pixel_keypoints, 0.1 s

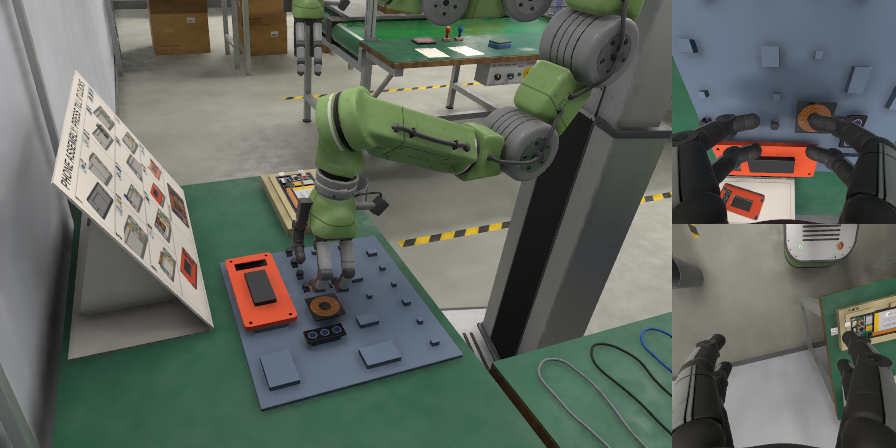R -66 -373 1165, -4 84 54, 12 54 -83, 126, tips 18 -74 147, 18 74 147, -18 74 147, -18 -74 147. L -29 79 792, -18 85 50, 34 53 -77, 48, tips 18 32 131, 18 -32 131, -18 -32 130, -18 32 131. Camera 537, 5 -84 -54

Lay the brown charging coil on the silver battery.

R471170500 L498502473492623476479583473t500500500i500500500m500500500r500500500
